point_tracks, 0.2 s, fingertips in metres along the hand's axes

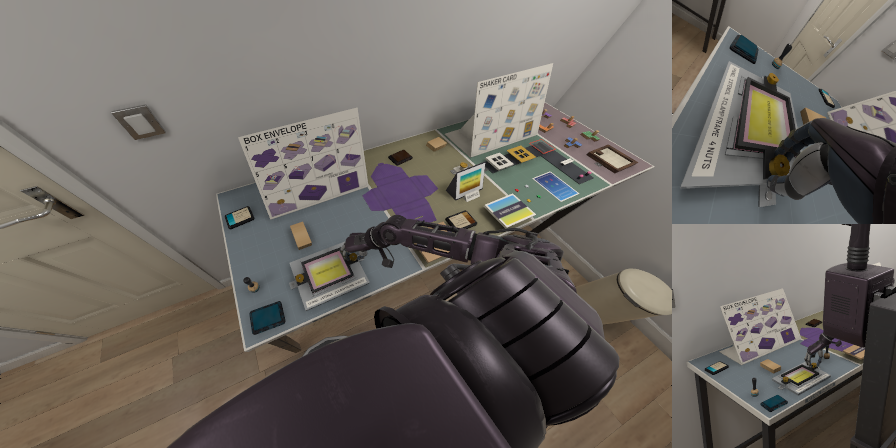R 59 107 733, 2 54 84, -99 -13 10, 23, tips 12 22 105, 20 57 106, 5 58 106, -8 33 55, -18 33 49. Base. Head -29 57. Camera 712, 0 -54 -84
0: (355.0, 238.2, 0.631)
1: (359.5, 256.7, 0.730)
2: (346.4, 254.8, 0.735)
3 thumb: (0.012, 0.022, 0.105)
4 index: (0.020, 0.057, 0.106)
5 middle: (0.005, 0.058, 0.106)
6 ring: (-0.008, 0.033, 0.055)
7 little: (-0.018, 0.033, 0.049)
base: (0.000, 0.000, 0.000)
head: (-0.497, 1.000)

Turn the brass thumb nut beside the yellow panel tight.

0: (355.6, 237.4, 0.632)
1: (356.8, 254.0, 0.735)
2: (349.3, 256.4, 0.731)
3 thumb: (0.013, 0.024, 0.104)
4 index: (0.020, 0.053, 0.106)
5 middle: (0.005, 0.056, 0.105)
7 little: (-0.018, 0.033, 0.050)
